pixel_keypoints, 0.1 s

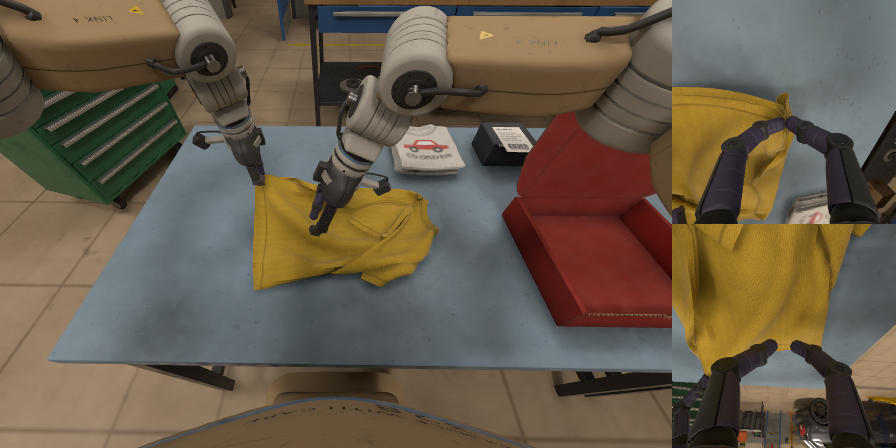R -41 -7 489, -41 56 72, 2 80 -60, 14, tips 0 -16 146, 0 15 147. L -171 -111 582, 0 39 92, -18 -91 39, 0, tips 0 10 144, 0 -6 143. Base. Head 0 52. Camera 484, 0 -61 -79

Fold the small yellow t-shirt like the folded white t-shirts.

R493433508466482504464507497t500500500i500499500 Lt500481490i500526485
